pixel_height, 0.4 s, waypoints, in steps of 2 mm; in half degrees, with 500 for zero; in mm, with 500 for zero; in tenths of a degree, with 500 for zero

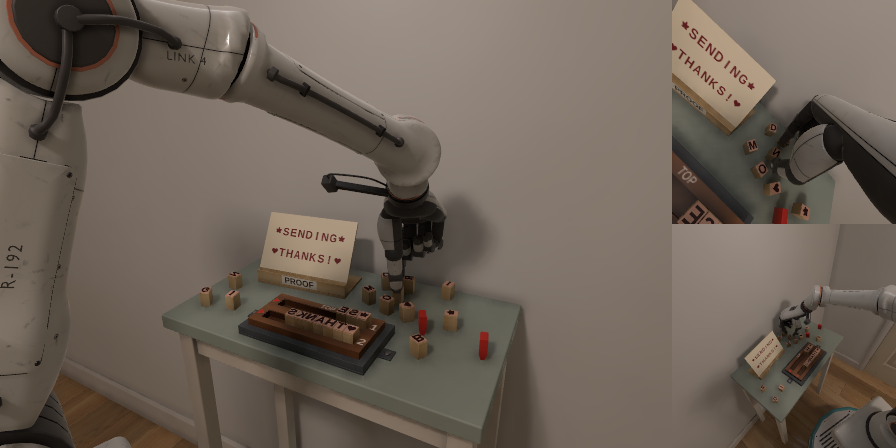R 106 363 731, 1 100 0, 25 0 97, 16, tips 22 40 176, 22 92 178, 9 62 104, -14 57 93, -30 56 84. Base. Camera 1238, -1 33 94, 100 3 0

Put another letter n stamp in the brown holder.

R398279433500500500498t500503500i500497500m499500499r499500499l500500499 B500500500
